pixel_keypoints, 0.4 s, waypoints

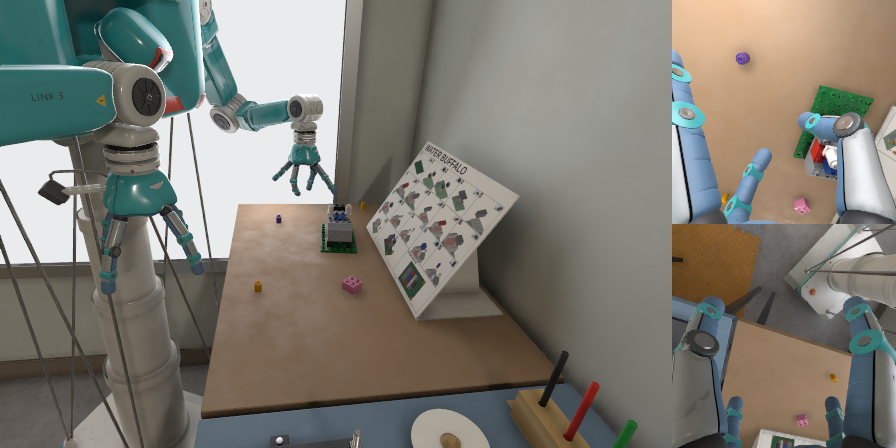R -255 45 517, -6 90 43, 27 -40 87, 126, tips 0 -73 123, 72 0 123, 0 72 123, -72 0 123. L -89 -96 1027, -6 91 40, 48 -33 81, 39, tips 0 26 123, 96 0 108, 0 -26 123, -97 0 108. Base. Camera 478, 6 -90 -42

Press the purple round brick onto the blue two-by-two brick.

R302423502273590499349515500 L451384527452443525449451528t500500501i500500500m500500500r500500500 B500500500
